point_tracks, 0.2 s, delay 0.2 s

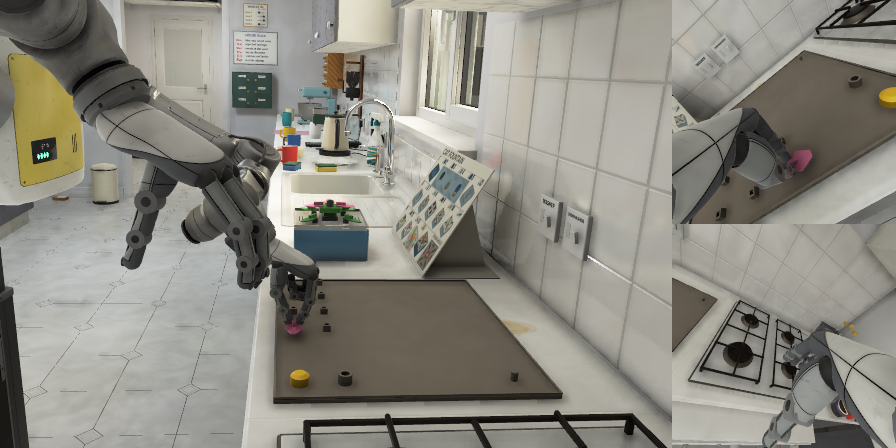R -131 34 554, -3 97 25, 97 9 -23, 104, tips 9 -10 133, 25 112 135, 6 113 135, -11 113 131. L -76 168 1085, -3 97 26, -100 -1 -10, 0, tips 17 -41 134, 17 -61 136, 7 -47 72, -11 -45 63. Base. Camera 479, 3 -97 -25
0: (189.9, 129.5, 0.523)
1: (134.6, 252.5, 0.568)
2: (256.2, 266.7, 0.539)
3: (0.009, -0.010, 0.133)
4: (0.025, 0.112, 0.135)
5: (0.006, 0.113, 0.135)
6: (-0.011, 0.113, 0.131)
10: (294.6, 252.5, 1.054)
11: (288.0, 315.3, 1.084)
12: (299.0, 315.3, 1.086)
13: (0.017, -0.041, 0.134)
14: (0.017, -0.061, 0.136)
15: (0.007, -0.047, 0.072)
16: (-0.011, -0.045, 0.063)
base: (0.000, 0.000, 0.000)

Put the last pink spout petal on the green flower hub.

0: (189.1, 129.1, 0.523)
1: (134.0, 252.2, 0.568)
2: (255.6, 266.4, 0.539)
5: (0.007, 0.113, 0.135)
10: (295.6, 231.0, 1.051)
11: (288.8, 294.6, 1.081)
12: (300.0, 294.6, 1.083)
13: (0.018, -0.053, 0.130)
14: (0.020, -0.047, 0.131)
15: (0.007, -0.048, 0.068)
16: (-0.011, -0.046, 0.060)
